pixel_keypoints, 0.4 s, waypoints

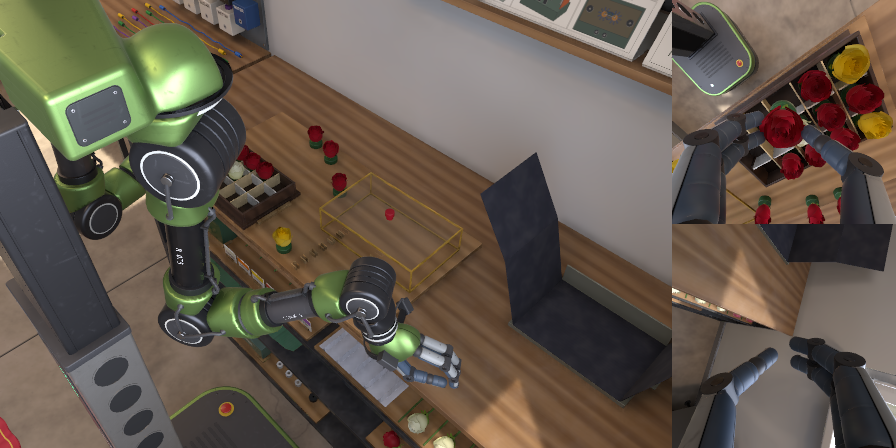R 181 255 1032, 78 56 28, 57 -45 -68, 13, tips 0 -15 146, 12 14 146, -12 14 147. L -314 -172 1629, 3 70 71, -6 -71 70, 39, tips 0 27 145, 12 -30 147, -12 -27 146. Base. Camera 1164, -3 -70 -71

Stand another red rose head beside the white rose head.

R553672500602730499613723502t500500500i500500500m500500500 L372351505380398502379414509t500492498i500508498m500505499 B500500500
